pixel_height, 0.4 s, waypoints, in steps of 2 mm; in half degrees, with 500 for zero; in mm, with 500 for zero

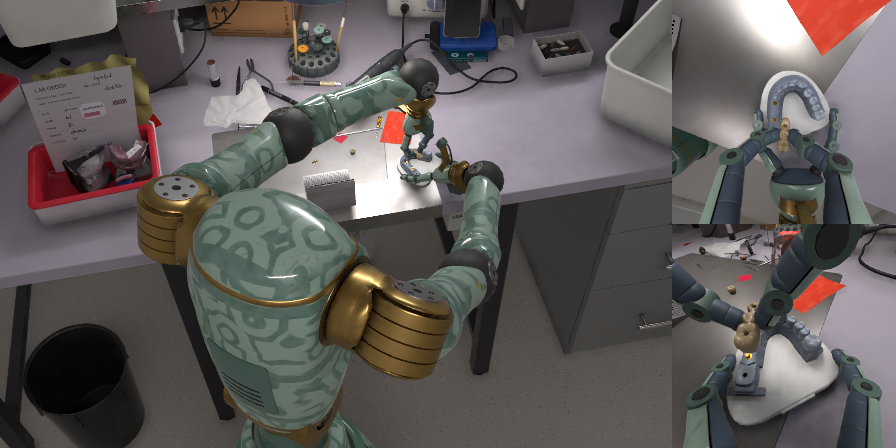R 99 1114 1037, -54 50 68, 79 0 62, 74, tips 0 -43 97, 0 42 97. L 86 1069 1031, 0 100 0, 82 0 57, 3, tips 0 7 96, 0 -7 96. Camera 1904, -4 78 63, 100 6 0

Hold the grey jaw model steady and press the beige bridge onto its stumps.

R422165395500500500485t500520501i500472500 L408157410499502499497t500486492i500521487
